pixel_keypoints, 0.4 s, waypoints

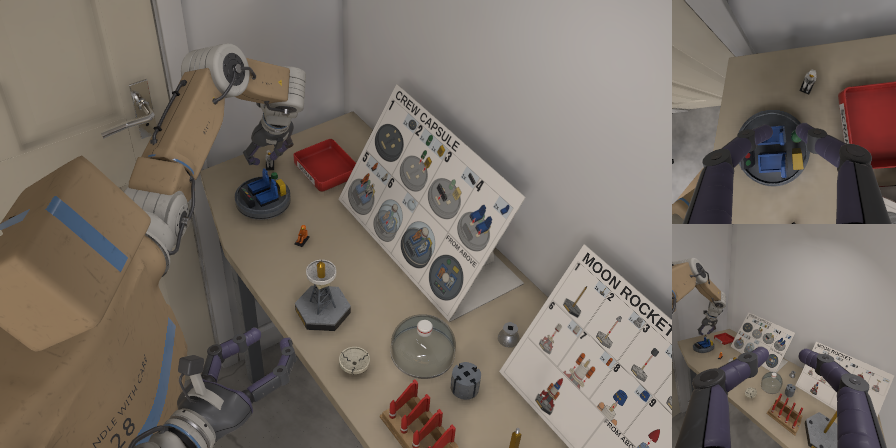R -86 150 1105, 50 -56 66, 85 18 -50, 32, tips 0 -25 146, 0 24 147. L -158 -148 1952, -21 42 88, 88 -30 36, 25, tips 0 21 146, 0 -20 146. Base. Camera 1362, -2 -71 -70

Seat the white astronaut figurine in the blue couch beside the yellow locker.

R375775500413667501449683499t500500500i500501500 L428344539442380536421381544t500501500i500498500 B500500500
